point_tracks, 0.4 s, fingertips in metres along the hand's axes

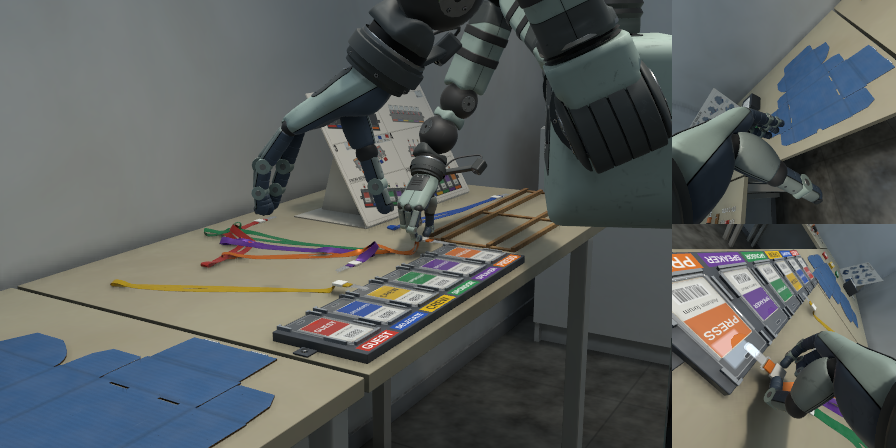R 152 30 1532, 4 97 24, -55 22 -80, 7, tips 14 25 91, 15 52 92, 6 38 52, -8 36 47. L -8 -20 732, 2 97 24, 98 3 -20, 81, tips 13 10 103, 18 -89 104, 3 -90 105, -11 -90 102. Base. Camera 427, -2 -97 -24
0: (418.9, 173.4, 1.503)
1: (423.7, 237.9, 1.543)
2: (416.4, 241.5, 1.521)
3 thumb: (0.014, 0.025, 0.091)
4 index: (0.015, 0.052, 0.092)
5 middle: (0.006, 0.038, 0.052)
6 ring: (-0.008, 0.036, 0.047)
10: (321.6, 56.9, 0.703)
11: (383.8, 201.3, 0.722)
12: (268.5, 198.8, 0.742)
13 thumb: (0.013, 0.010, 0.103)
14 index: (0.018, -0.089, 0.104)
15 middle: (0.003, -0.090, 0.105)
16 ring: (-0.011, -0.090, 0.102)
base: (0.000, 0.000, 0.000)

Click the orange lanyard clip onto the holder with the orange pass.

0: (414.6, 175.3, 1.505)
1: (418.4, 240.1, 1.542)
2: (413.1, 242.7, 1.526)
3 thumb: (0.015, 0.031, 0.088)
4 index: (0.016, 0.046, 0.089)
5 middle: (0.005, 0.038, 0.053)
10: (322.9, 56.2, 0.703)
11: (385.0, 200.6, 0.722)
12: (269.7, 198.1, 0.742)
